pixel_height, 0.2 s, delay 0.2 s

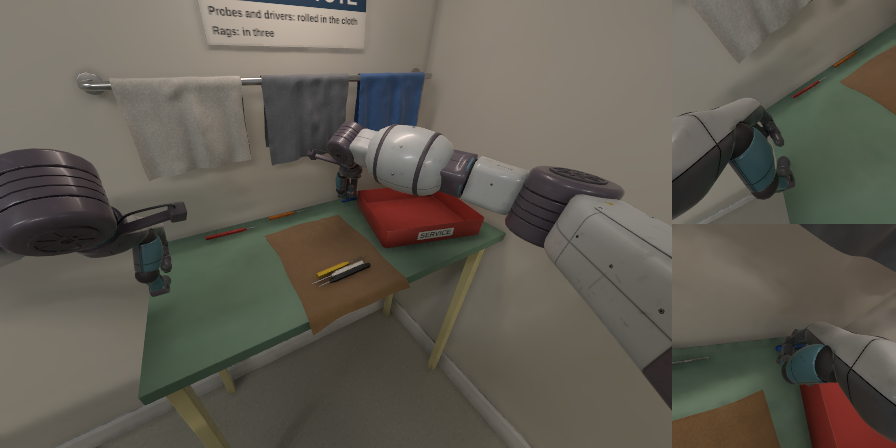R 36 406 747, -3 100 -8, 28 9 95, 0, tips 44 95 117, 40 136 150, 7 50 80. L -321 341 337, 0 100 1, 48 1 -88, 10, tips 24 -37 133, 26 -80 135, 9 -54 93. Base. Head -17 33. Camera 437, 0 54 84, 100 0 0

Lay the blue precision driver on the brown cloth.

R345204028500500500500t501500501i500499500m500500500 Lt500500500i500500500m500500500 B500500500
